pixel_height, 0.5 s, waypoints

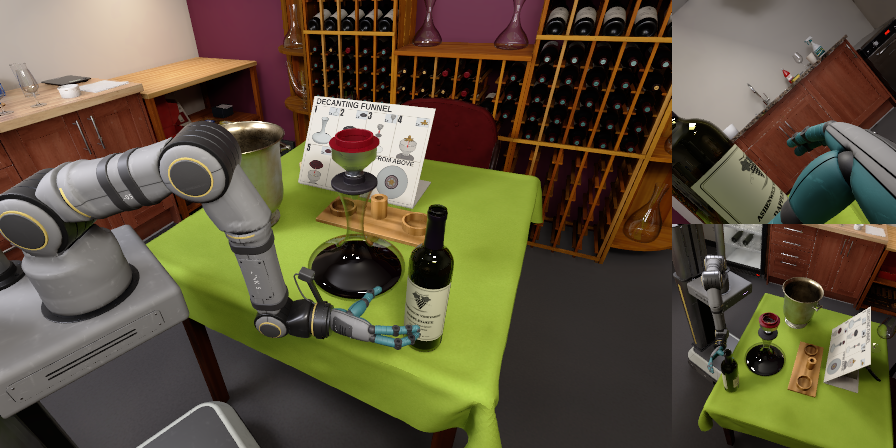R 84 494 467, 89 0 46, 46 0 -89, 81, tips 13 -17 100, 18 95 101, 3 95 102. Base. Camera 611, -2 55 83, 100 4 0

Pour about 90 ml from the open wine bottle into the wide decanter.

R427294117499500500499t500500501i500500500 B500500500
